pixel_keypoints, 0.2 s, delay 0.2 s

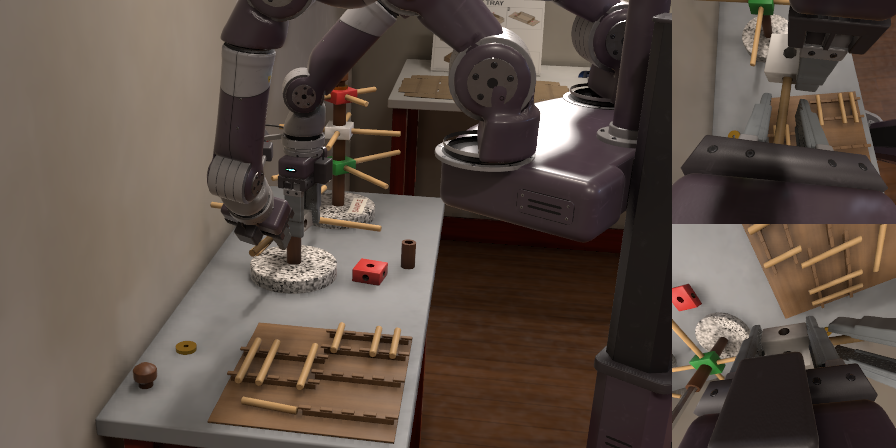R -55 -3 1451, -1 92 38, -37 35 -86, 57. L -104 19 1398, 16 38 91, 92 28 -27, 34. Base. Camera 763, 1 -93 -38

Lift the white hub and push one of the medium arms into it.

R467394500475486497458507503 L416470496449521497420507497 B500500500
